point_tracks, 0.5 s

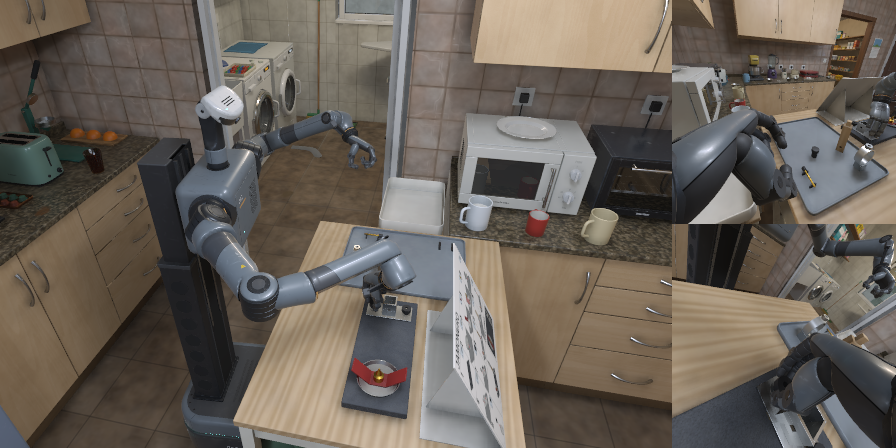R 109 231 1340, 1 82 57, -35 -53 77, 22, tips 17 28 124, 25 65 125, 6 67 125, -13 41 66. L 95 -202 1681, -9 99 -11, -95 -5 31, 12, tips 17 -26 108, 26 -66 109, 6 -44 74, -13 -40 66. Base. Camera 1005, 0 -83 -56
0: (373.7, 270.2, 1.271)
1: (375.0, 306.1, 1.324)
2: (369.2, 296.7, 1.356)
3: (0.017, 0.028, 0.124)
4: (0.025, 0.065, 0.125)
5: (0.006, 0.067, 0.125)
6: (-0.013, 0.041, 0.066)
10: (363.3, 136.9, 1.694)
11: (356.5, 168.3, 1.686)
12: (365.0, 168.4, 1.676)
13: (0.017, -0.026, 0.108)
14: (0.026, -0.066, 0.109)
15: (0.006, -0.044, 0.074)
16: (-0.013, -0.040, 0.066)
base: (0.000, 0.000, 0.000)

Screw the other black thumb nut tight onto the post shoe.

0: (373.8, 269.7, 1.273)
1: (370.5, 303.8, 1.331)
2: (373.0, 298.3, 1.350)
3: (0.017, 0.037, 0.122)
4: (0.025, 0.060, 0.124)
5: (0.006, 0.062, 0.124)
6: (-0.013, 0.041, 0.065)
10: (363.3, 136.9, 1.695)
11: (356.5, 168.3, 1.687)
12: (365.0, 168.4, 1.677)
14: (0.025, -0.066, 0.109)
15: (0.006, -0.044, 0.075)
